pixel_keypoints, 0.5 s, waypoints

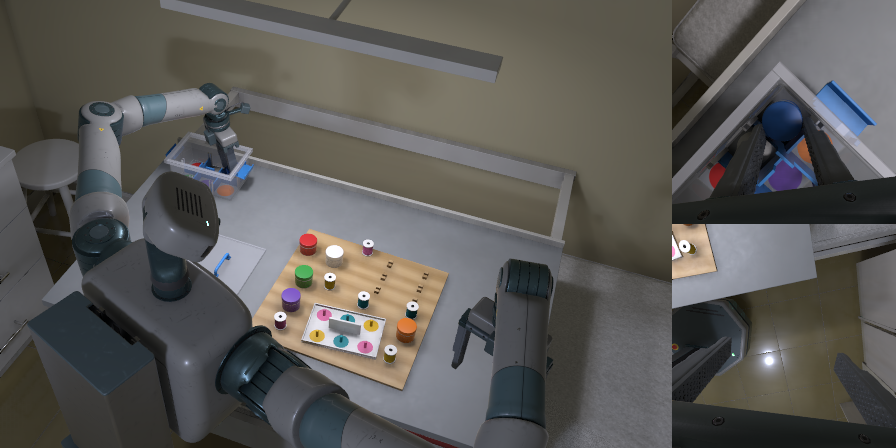R 273 278 1274, -5 72 69, 77 47 -44, 128. L -316 -167 2157, 8 67 74, 53 60 -60, 46. Base. Camera 1431, 4 -72 -69

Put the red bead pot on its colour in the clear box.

R667672500618699500690770500 L386366497400422495388400499 B500500500
